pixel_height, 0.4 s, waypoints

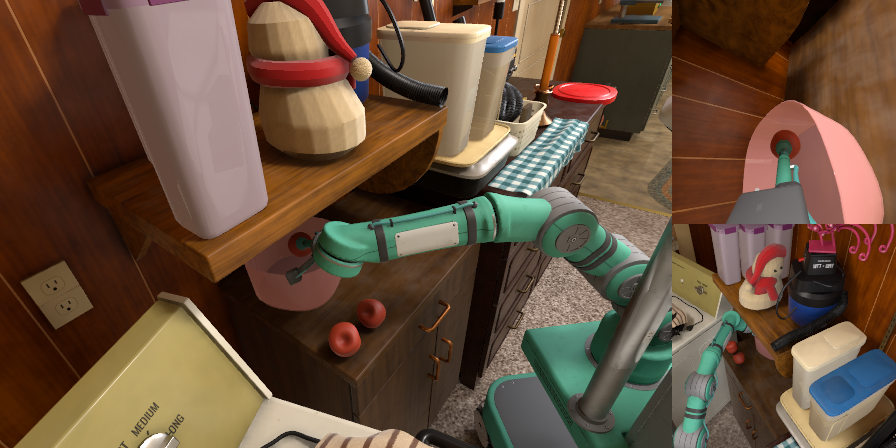R -132 581 769, -35 52 77, 64 74 -21, 0. Camera 668, -5 57 82, 100 8 0

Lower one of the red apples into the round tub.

R305248065485501493500
